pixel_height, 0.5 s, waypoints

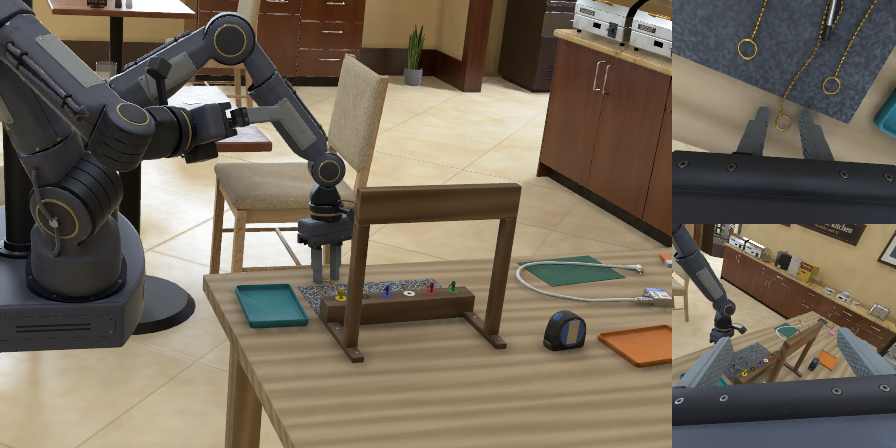R -105 357 1366, 62 7 78, 72 -43 -54, 110. L 46 775 1810, 8 99 -11, -80 0 -60, 32. Camera 789, 3 34 94, 100 -9 0

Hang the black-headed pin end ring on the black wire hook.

R242123432500500500500 L327273020498500499478
